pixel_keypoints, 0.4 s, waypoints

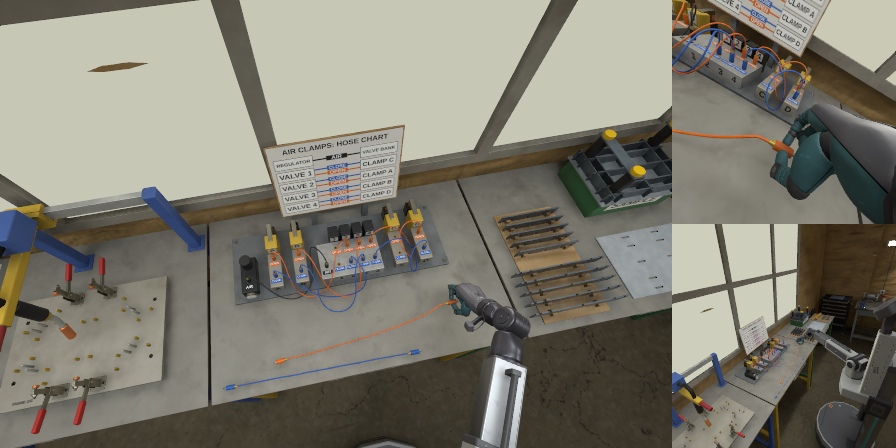R 373 253 1063, -20 48 86, -19 -88 44, 0, tips 19 36 104, 20 58 104, 7 33 70, -8 29 64, -17 31 56. Base. Camera 1165, -2 -47 -88

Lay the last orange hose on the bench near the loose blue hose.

R642606549624626545621613547t501510493i501490494m500500500r500500499l500500500 B500500500
